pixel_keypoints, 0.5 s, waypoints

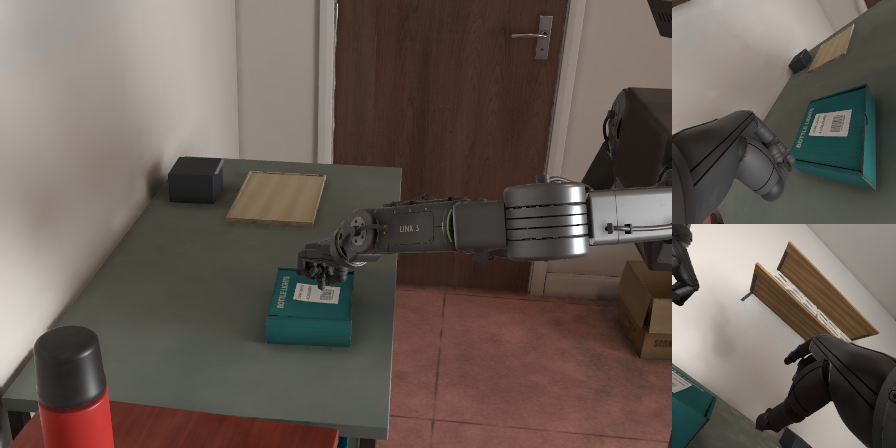R 116 2 1553, -92 33 20, -38 -85 -36, 48, tips 13 -2 105, 13 81 106, 6 37 62, -8 34 55, -18 33 50. L -25 100 1348, -17 81 56, 65 52 -55, 0, tips 18 -37 68, 15 -39 104, 5 -37 63, -9 -34 56, -19 -32 50. Base. Camera 787, 2 -91 -42

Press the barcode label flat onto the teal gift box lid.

R620468500566520499554479501t500500500i500500500m500500500l500500500 L491501457482599457473590457t500499500i500500500m500500500r500500500l500500500 B500500500
